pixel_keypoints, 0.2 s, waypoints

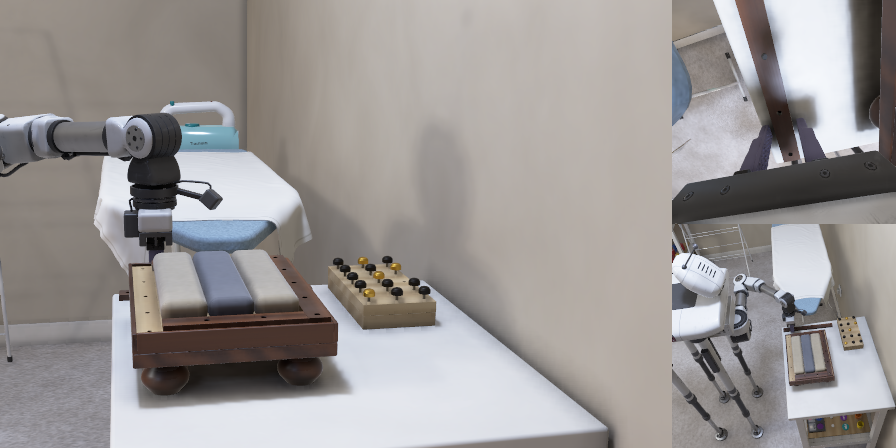R -268 92 1320, -1 98 21, 20 20 -96, 35. Base. Camera 384, 2 -98 -20

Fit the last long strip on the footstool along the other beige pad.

R319477501322586501322601501
